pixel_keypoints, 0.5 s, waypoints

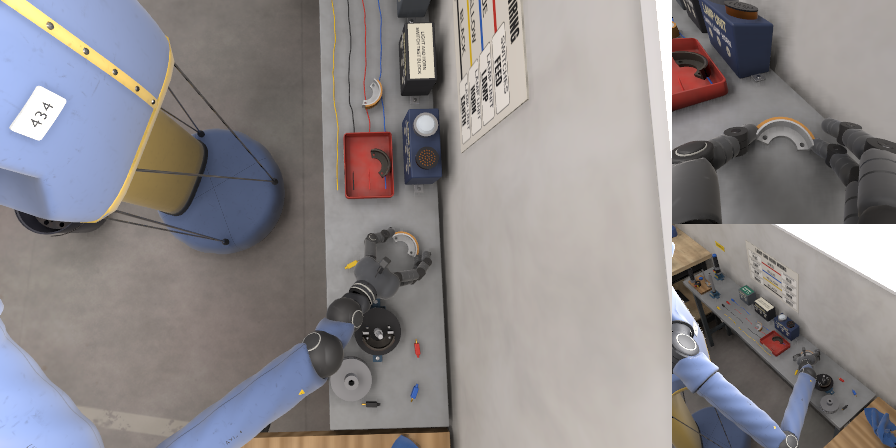R 170 55 982, 58 -53 62, 77 61 -19, 77, tips 0 -46 177, 15 59 178, -15 48 179. Base. Camera 1009, 0 -8 -100

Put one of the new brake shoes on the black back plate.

R543602461550537463578564466t500508499i500499500m500486499 B500501500
